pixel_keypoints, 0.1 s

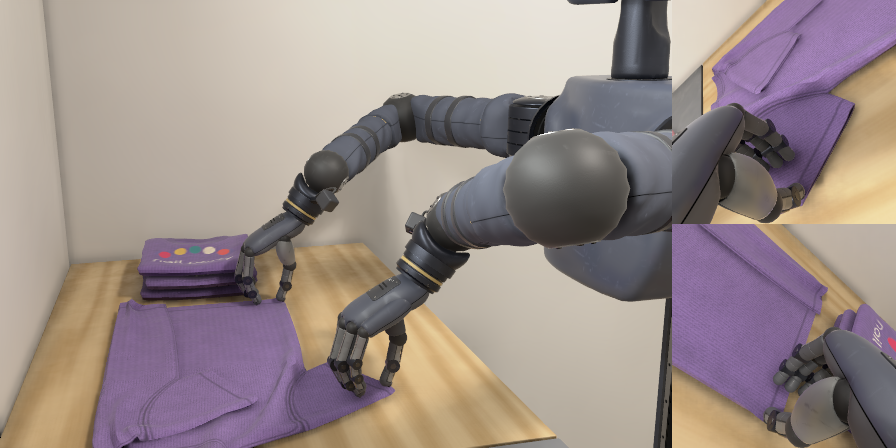R -111 116 1274, 2 97 23, -98 7 -20, 24, tips 15 27 124, 21 66 126, 4 66 126, -12 67 122, -27 69 109. L 42 189 955, 2 97 23, 98 -7 20, 24, tips 15 -27 125, 21 -66 125, 4 -66 125, -12 -67 122, -27 -69 109. Base. Camera 1226, -2 -97 -23

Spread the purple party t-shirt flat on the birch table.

R429500501445604500419607501t500500500i500500500m500501500r500500500l500500500 L532592501552728501514735501t500501499i500500500m499500500r500500500l500500500 B500500500
